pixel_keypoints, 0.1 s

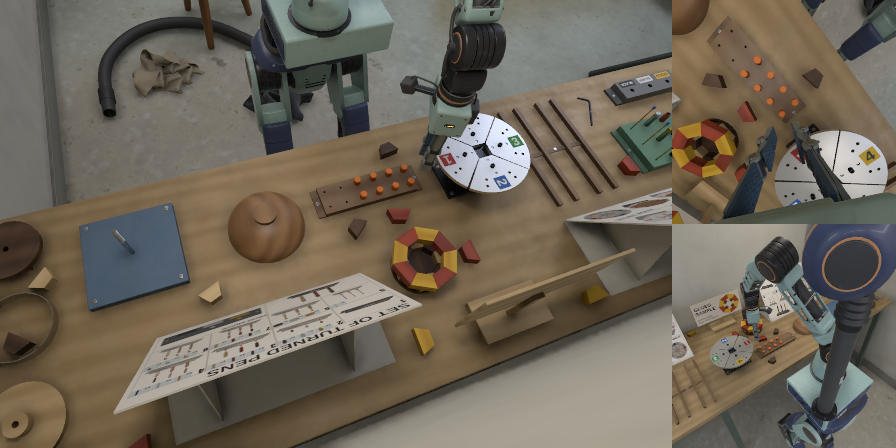R 193 -146 892, -8 45 89, 12 -88 45, 28. Base. Camera 1662, 8 -45 -89

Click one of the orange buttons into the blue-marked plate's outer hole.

R595364545580430540580402539
